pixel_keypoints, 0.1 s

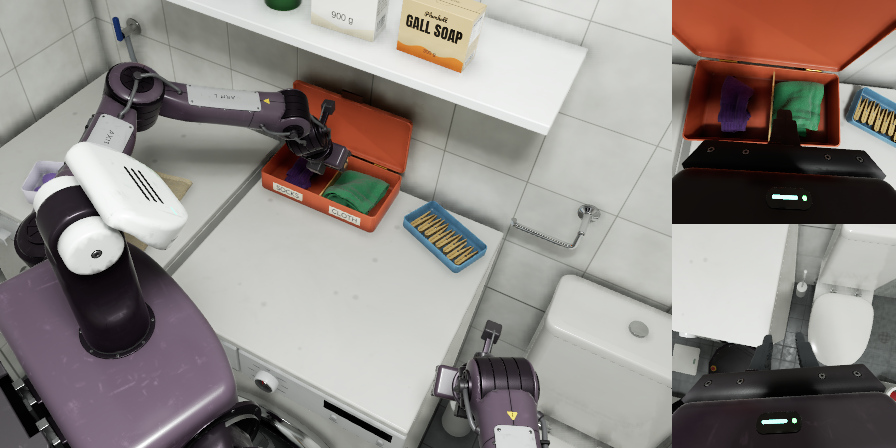R 209 277 1047, 4 27 96, 97 22 -10, 32. L -3 -138 1435, 28 18 94, 88 35 -32, 0. Base. Camera 1118, 5 -66 -75

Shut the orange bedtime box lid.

R634743500607739500637751500 L471379482493393484486388484 B500500500
